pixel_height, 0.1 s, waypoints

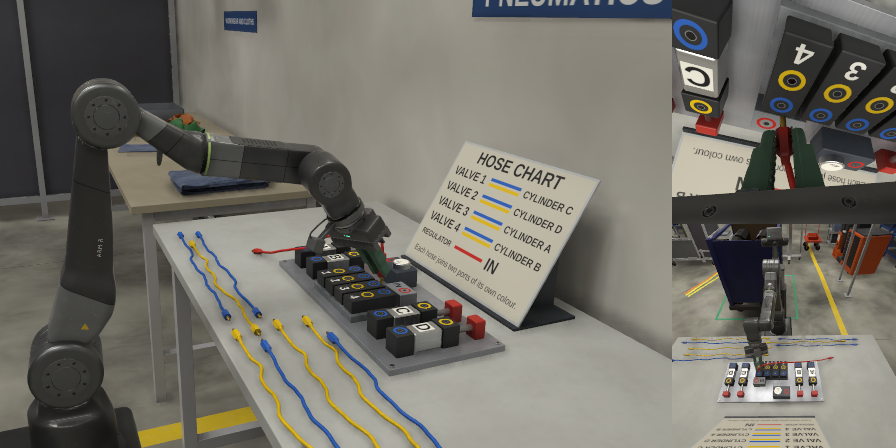R 90 448 1170, 47 84 28, -69 15 71, 14. Base. Camera 551, 0 30 95, 100 -2 0

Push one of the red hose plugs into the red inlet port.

R396270096521513493487 B500500500
